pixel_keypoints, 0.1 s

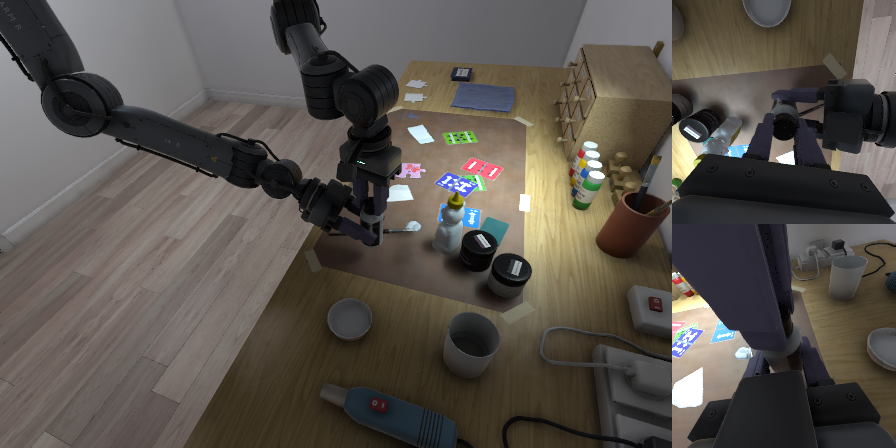R 75 8 694, 88 48 1, -36 68 -63, 44. L 66 -39 647, 9 71 70, -79 -37 48, 30. Base. Camera 581, -9 -71 -70

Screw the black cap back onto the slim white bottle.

R484461499539491495531519503 L533387503529459506539478501 B500500500
